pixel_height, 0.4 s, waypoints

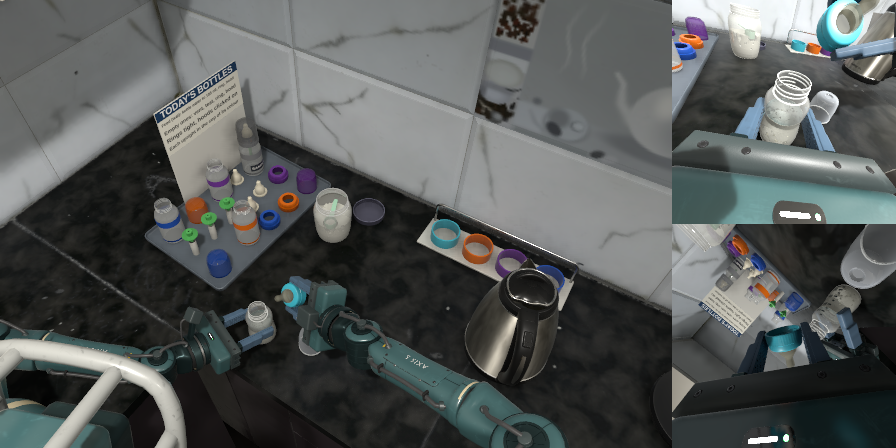R -95 857 546, -59 40 70, -17 79 -59, 46. L -174 949 543, 78 24 57, 59 0 -81, 51. Base. Camera 998, -2 77 64, 100 2 0

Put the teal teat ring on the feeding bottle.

R266292154468524553494 L259322045499500501493
